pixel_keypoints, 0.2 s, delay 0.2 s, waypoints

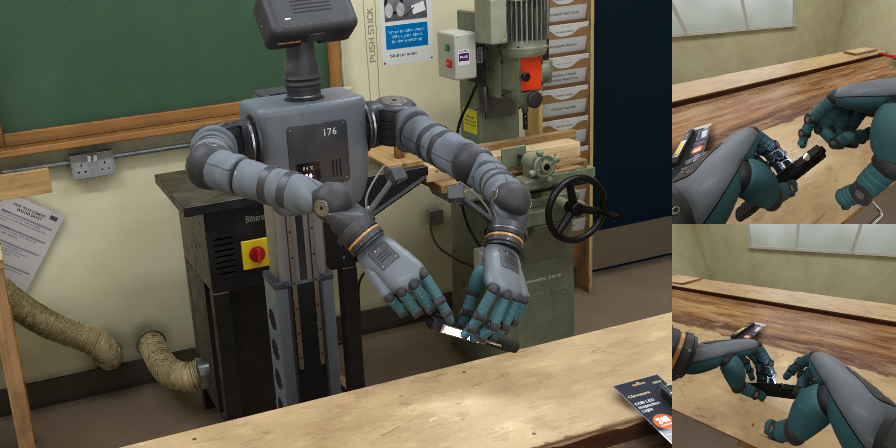R 150 124 1469, 55 70 46, 35 30 -89, 41, tips 15 8 124, 15 85 125, 6 44 74, -10 40 66, -22 39 60. L 199 159 1471, -45 87 17, -22 -30 93, 14, tips 16 -28 124, 21 -58 126, 4 -57 125, -13 -56 121, -27 -54 109. Camera 710, -7 -95 -30

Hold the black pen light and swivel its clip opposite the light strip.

R557543504591613502607635505t500500500i500500500m500499501r500500500l500500500 L668551500627650496632659505t501479493i499512496m501506497r500500500l500500500
